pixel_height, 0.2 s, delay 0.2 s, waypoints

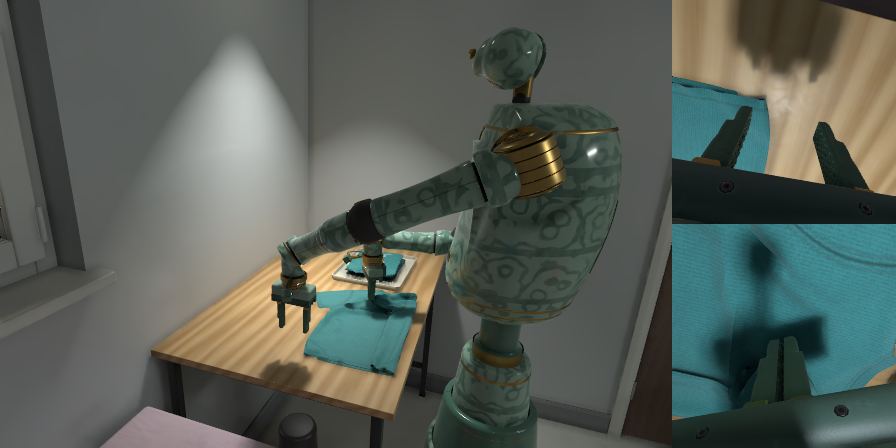R 131 659 1304, 1 100 0, -14 0 99, 3. L -104 604 1014, -1 100 0, -94 -1 35, 60. Base. Camera 704, 0 30 95, 100 -2 0

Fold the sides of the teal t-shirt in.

R367299030500494500503 L293324100500500500500 B500500500
